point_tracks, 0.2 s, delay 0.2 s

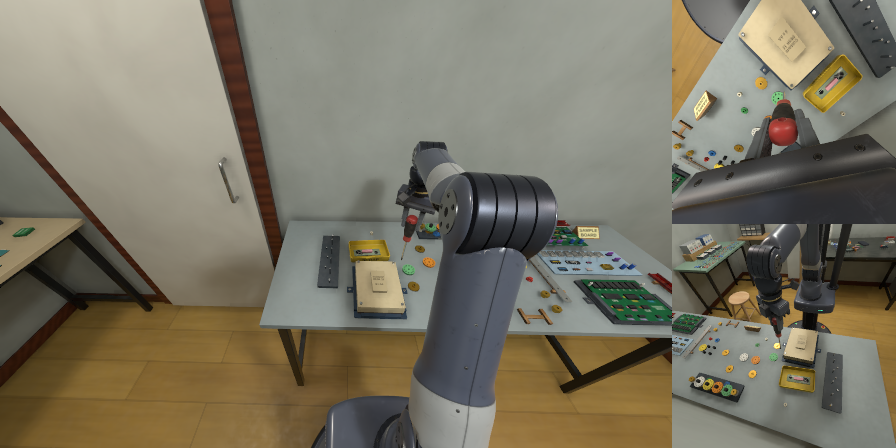R 236 1 705, 1 76 65, -87 -31 39, 33. Base. Camera 1504, 0 -77 -64
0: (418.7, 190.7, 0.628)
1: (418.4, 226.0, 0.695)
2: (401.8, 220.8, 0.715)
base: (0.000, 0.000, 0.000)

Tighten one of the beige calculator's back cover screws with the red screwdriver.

0: (410.1, 191.2, 0.630)
1: (409.2, 225.3, 0.701)
2: (395.2, 222.2, 0.713)
